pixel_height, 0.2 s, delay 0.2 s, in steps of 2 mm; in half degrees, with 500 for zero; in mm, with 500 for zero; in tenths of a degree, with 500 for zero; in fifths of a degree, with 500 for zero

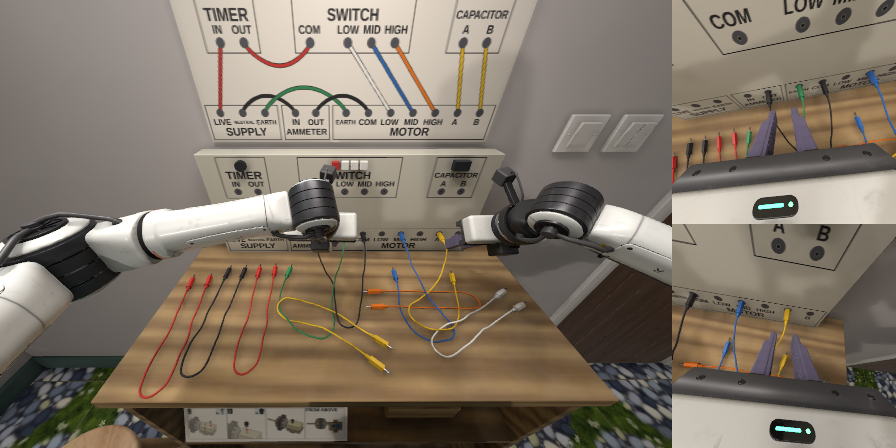R 296 352 421, -1 76 65, 100 0 2, 27. L -23 352 429, 3 76 65, 100 0 -4, 27. Base. Head 1 35. Camera 1324, 0 57 82, 100 0 0

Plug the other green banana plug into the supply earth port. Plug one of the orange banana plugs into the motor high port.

R447268480504466501500 L283257475500511500500 B500500500
